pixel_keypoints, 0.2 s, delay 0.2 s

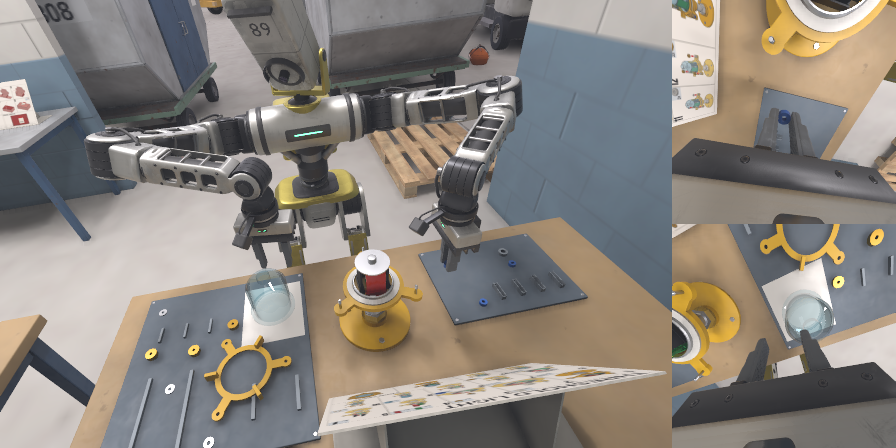R -131 81 714, 10 78 62, -99 7 7, 45. L 238 79 690, 10 77 63, -18 -61 77, 16. Base. Camera 676, -10 -77 -63

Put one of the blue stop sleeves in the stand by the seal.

R408498542436557539408560538 L589494422582560422587571439 B500500500
